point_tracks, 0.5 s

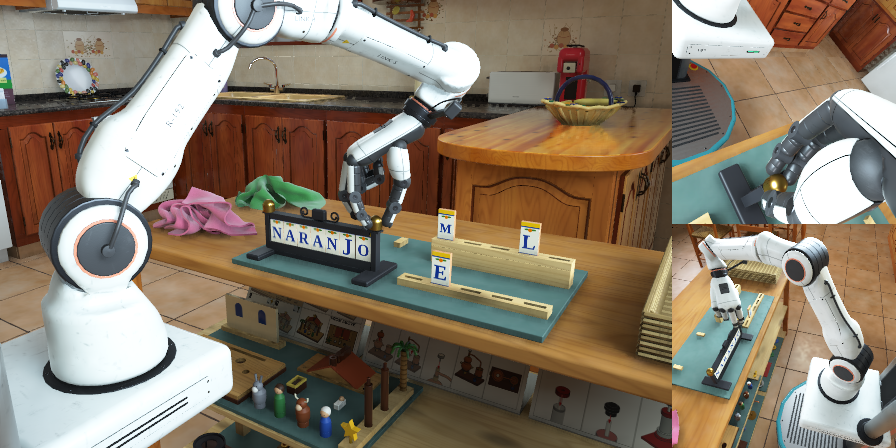R 73 -13 1069, 2 96 28, -100 2 1, 16, tips 23 46 177, 34 82 178, 9 83 178, -14 61 79, -31 60 72. Camera 425, -1 -96 -29
0: (374.6, 151.7, 1.035)
1: (384.0, 215.7, 1.069)
2: (364.8, 216.0, 1.070)
3: (0.023, 0.046, 0.177)
4: (0.034, 0.082, 0.178)
5: (0.009, 0.083, 0.178)
6: (-0.014, 0.061, 0.079)
7: (-0.031, 0.060, 0.072)

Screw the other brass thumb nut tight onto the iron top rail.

0: (374.8, 152.5, 1.036)
1: (384.6, 215.3, 1.078)
2: (363.8, 217.7, 1.064)
3: (0.023, 0.042, 0.177)
4: (0.034, 0.085, 0.178)
5: (0.009, 0.087, 0.178)
6: (-0.014, 0.061, 0.080)
